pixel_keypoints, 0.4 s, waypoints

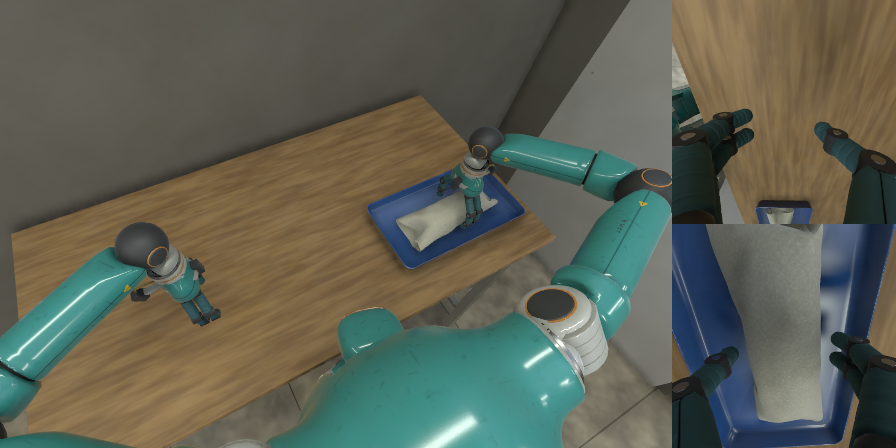R 319 -46 1017, -4 56 83, 47 74 -48, 98, tips 0 -58 145, 12 57 147, -12 57 146. L -266 147 761, 9 49 87, -43 -77 47, 65, tips 0 41 145, 12 -41 146, -12 -40 146. Base. Camera 869, 4 -54 -84

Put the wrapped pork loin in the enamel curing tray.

R646395410613420424645473415t500499500i500500500m500500500 L342574500363582498373632502t500500500i500500500m500500500
